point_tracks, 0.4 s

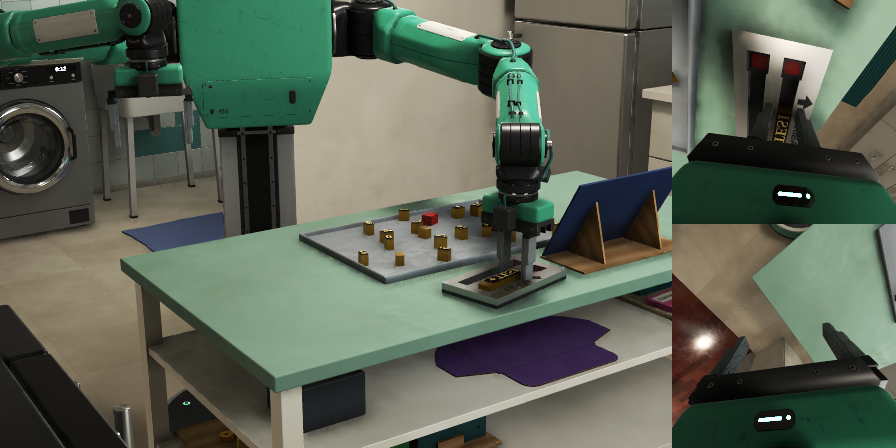R -311 -147 1727, 2 96 29, 99 -6 11, 110. L 295 74 1665, 2 96 29, 70 20 -69, 34. Base. Camera 1450, -2 -96 -29
0: (147.0, 66.0, 1.692)
1: (113.4, 138.4, 1.719)
2: (190.7, 134.9, 1.734)
10: (516.9, 197.7, 1.630)
11: (528.1, 271.9, 1.646)
12: (501.3, 264.4, 1.683)
base: (0.000, 0.000, 0.000)

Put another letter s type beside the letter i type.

0: (146.8, 66.2, 1.691)
1: (113.3, 138.5, 1.719)
2: (190.6, 135.0, 1.733)
10: (512.2, 177.4, 1.633)
11: (524.0, 251.3, 1.651)
12: (496.0, 244.8, 1.686)
